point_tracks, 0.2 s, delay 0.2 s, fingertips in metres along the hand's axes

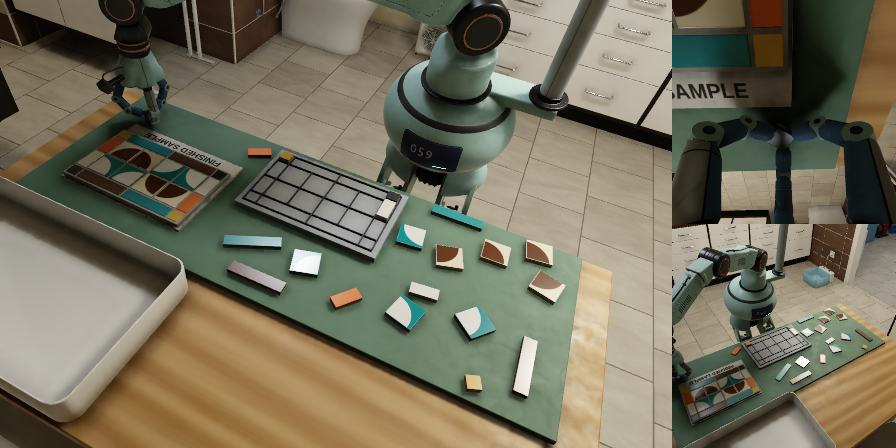R -408 -236 1064, -9 69 72, -54 -64 54, 22, tips 0 -20 132, 16 9 132, -17 9 131. Base. Camera 1516, 9 -69 -72
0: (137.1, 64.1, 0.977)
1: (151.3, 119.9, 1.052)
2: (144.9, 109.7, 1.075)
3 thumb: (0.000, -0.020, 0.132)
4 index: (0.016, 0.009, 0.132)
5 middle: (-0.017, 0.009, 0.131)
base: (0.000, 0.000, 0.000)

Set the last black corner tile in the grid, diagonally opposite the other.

0: (144.8, 57.5, 0.941)
1: (157.3, 113.9, 1.020)
2: (152.1, 107.3, 1.034)
3 thumb: (0.000, -0.013, 0.128)
4 index: (0.006, 0.004, 0.126)
5 middle: (-0.007, 0.004, 0.126)
